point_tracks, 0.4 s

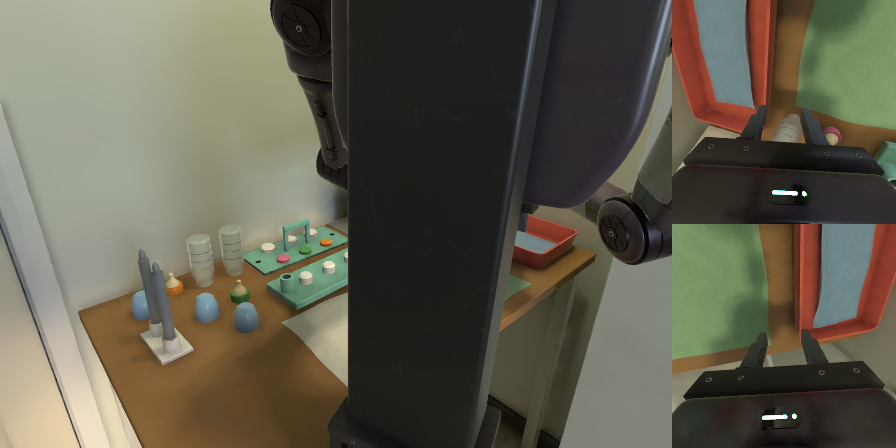R 420 21 1028, 21 80 56, 72 -51 47, 48. L 316 -27 1134, 21 80 56, -72 52 -46, 49. Base. Camera 556, -1 -91 -41
0: (515.5, 188.6, 0.961)
1: (506.6, 239.7, 1.012)
2: (521.9, 224.5, 1.044)
10: (454.7, 172.6, 1.067)
11: (449.4, 219.6, 1.118)
12: (465.1, 206.1, 1.150)
base: (0.000, 0.000, 0.000)

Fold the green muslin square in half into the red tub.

0: (502.1, 207.0, 0.931)
1: (488.6, 261.2, 0.969)
2: (506.4, 248.0, 1.007)
10: (442.3, 188.3, 1.040)
11: (431.7, 237.8, 1.078)
12: (450.3, 226.5, 1.117)
